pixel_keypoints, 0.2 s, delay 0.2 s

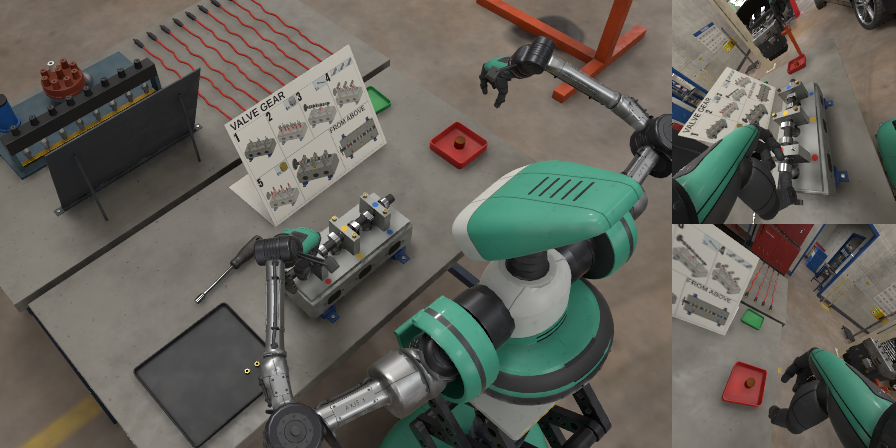R 384 -315 1682, 2 61 79, -43 -71 55, 23, tips 15 21 125, 15 73 125, 6 44 74, -10 40 66, -21 39 59. L -57 90 1461, 3 60 80, -33 76 -56, 8, tips 17 -30 106, 18 -63 108, 7 -44 75, -10 -40 66, -21 -39 60. Base. Camera 1404, -2 -61 -80

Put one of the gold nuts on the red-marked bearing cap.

R661250500657315501649302499t500500500i500500500m500500500r500500500l501500500 L433560470440619470438597473t500500500i500500500m500500500r500500500l500500500 B500500500
